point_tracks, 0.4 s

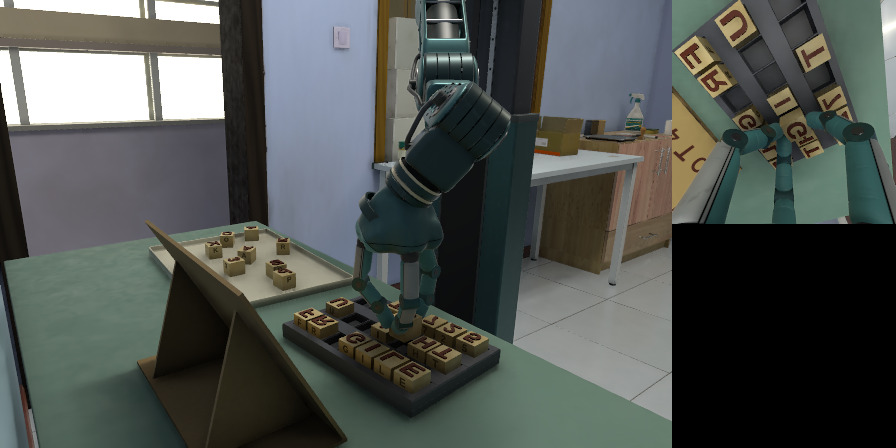R 73 113 603, 1 96 27, 95 8 -32, 21, tips 0 -9 152, 32 19 153, -8 5 153. Base. Camera 332, 1 -96 -27
0: (398.0, 220.7, 0.570)
1: (379.1, 314.6, 0.609)
2: (412.7, 319.3, 0.596)
3: (0.000, -0.009, 0.152)
4: (0.032, 0.019, 0.153)
5: (-0.008, 0.005, 0.153)
base: (0.000, 0.000, 0.000)

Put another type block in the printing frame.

0: (396.3, 236.2, 0.575)
1: (384.2, 329.4, 0.612)
2: (405.4, 332.4, 0.603)
3: (0.000, -0.006, 0.150)
4: (0.019, 0.011, 0.149)
5: (-0.003, 0.002, 0.150)
